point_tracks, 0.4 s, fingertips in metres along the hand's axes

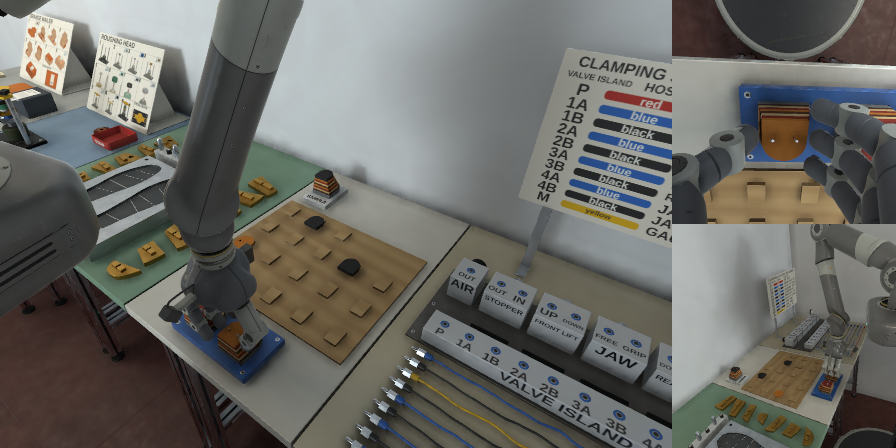R -178 181 711, -1 77 64, -80 -40 46, 46, tips 0 -36 176, 30 32 177, 0 34 178, -30 32 178. Base. Camera 1451, 1 -80 -60
0: (220.2, 281.1, 0.634)
1: (245.2, 338.3, 0.696)
2: (218.9, 318.5, 0.726)
3 thumb: (0.000, -0.036, 0.176)
4 index: (0.030, 0.032, 0.177)
5 middle: (0.000, 0.034, 0.178)
6 ring: (-0.030, 0.032, 0.178)
base: (0.000, 0.000, 0.000)

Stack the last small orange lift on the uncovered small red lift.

0: (220.2, 273.0, 0.631)
1: (245.9, 331.7, 0.692)
2: (218.3, 311.2, 0.724)
3 thumb: (0.000, -0.037, 0.176)
4 index: (0.030, 0.035, 0.178)
5 middle: (0.000, 0.035, 0.178)
6 ring: (-0.030, 0.034, 0.178)
